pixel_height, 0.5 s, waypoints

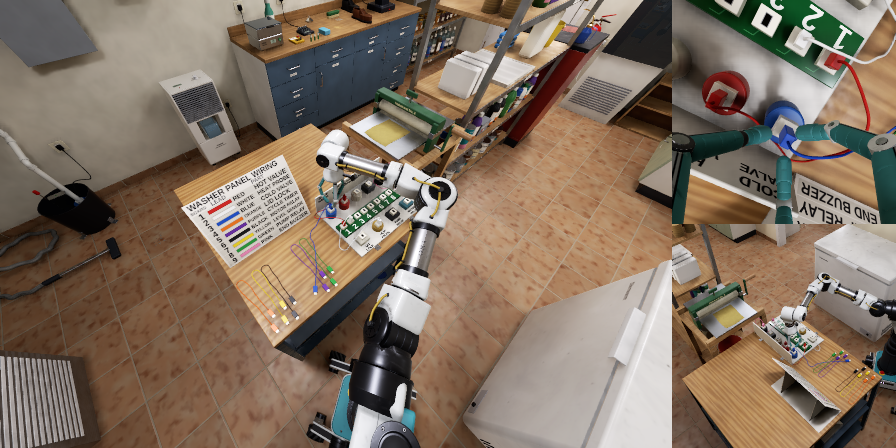R -18 795 649, -5 100 -5, -75 -7 -65, 27, tips 0 -20 200, 17 10 199, -17 10 200. Base. Head -71 56. Camera 900, 0 83 56, 100 0 0

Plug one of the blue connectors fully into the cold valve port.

R331201107504500495496t500500500i496498501m505497500 B500500500
